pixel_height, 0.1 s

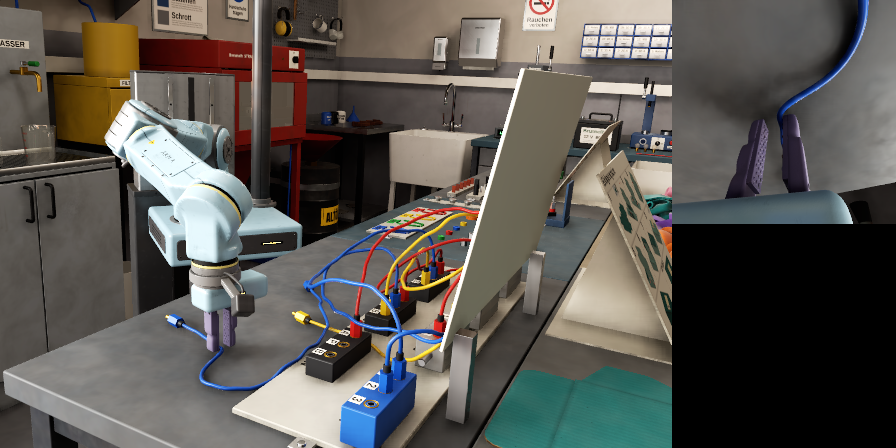R -152 373 787, 1 100 0, -70 0 -71, 16. Camera 393, 1 24 97, 100 -4 0

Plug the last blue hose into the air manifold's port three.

R210321046504500504500
